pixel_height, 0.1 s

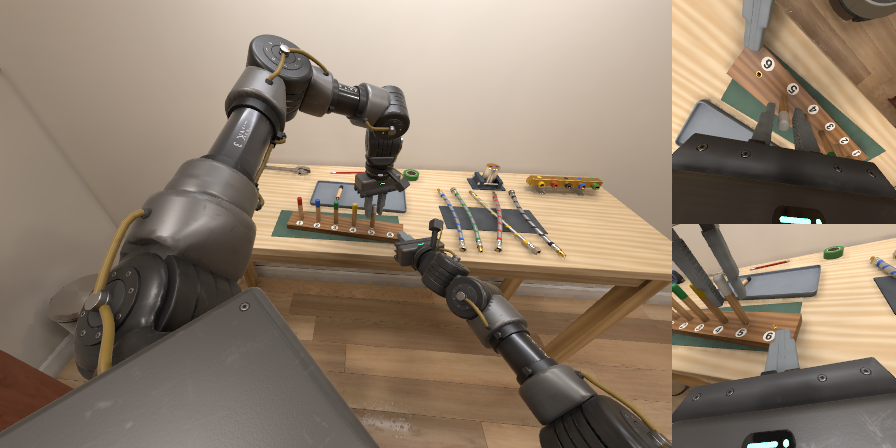R 187 502 537, -20 33 92, 98 0 21, 0. L 108 454 588, 0 100 0, -94 0 -35, 25. Camera 535, 0 65 76, 100 0 0

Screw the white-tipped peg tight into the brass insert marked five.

R401237026498500499500 L373210080500449500499
